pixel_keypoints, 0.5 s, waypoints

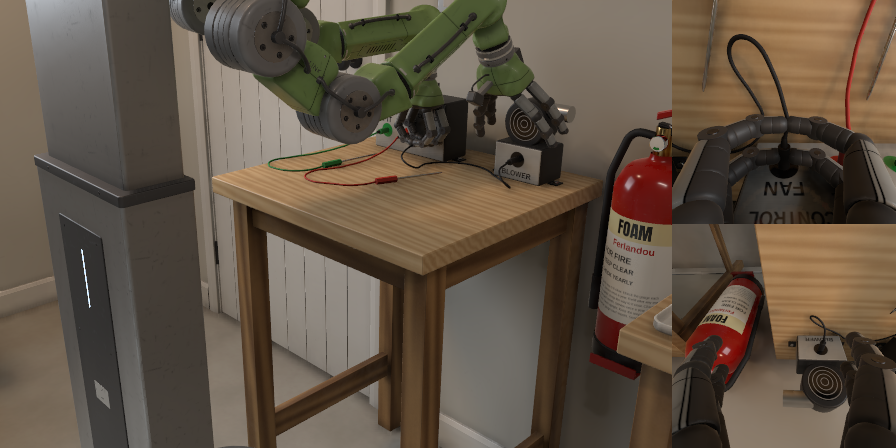R 325 -168 1311, 39 72 57, -67 -20 71, 126, tips 18 -74 147, 18 74 147, -18 74 147, -18 -74 147. L 184 -168 1612, 1 93 36, -67 -26 70, 0, tips 18 7 130, 18 -4 128, -18 -11 129, -18 12 129. Base. Camera 454, -1 -93 -36

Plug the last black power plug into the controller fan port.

R664273500t500500500i500500500m500500500r500501500 L585303500574382506591387494t500514501i500483502m500489502r500510502
